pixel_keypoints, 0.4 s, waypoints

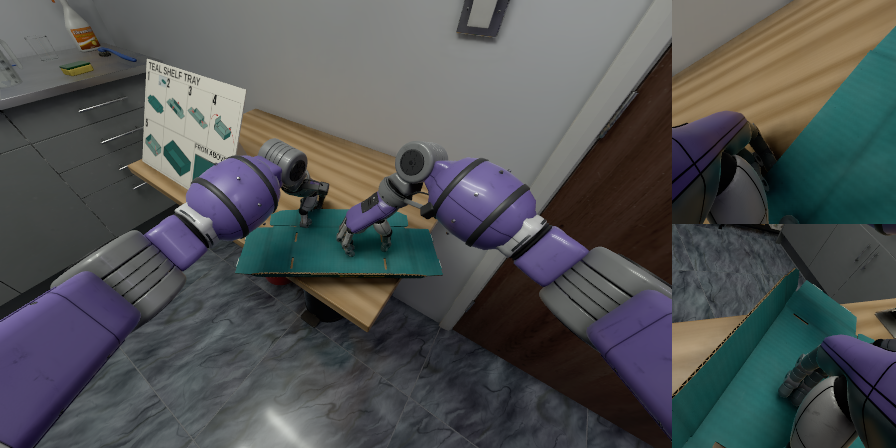R 69 54 580, 14 70 70, -99 10 10, 56, tips 15 11 125, 21 82 125, 4 82 125, -12 83 122. L -58 -13 674, -5 79 61, -33 56 -76, 28, tips 16 -18 106, 16 -77 107, 6 -44 74, -10 -40 66. Base. Head 0 46. Camera 477, 0 -70 -72

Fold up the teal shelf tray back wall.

R524484522550539514511545519t500500499i501513500m499509503r500500500 L478433486473506483481488492t500501499i500500500m500500500r500500500 B500500500
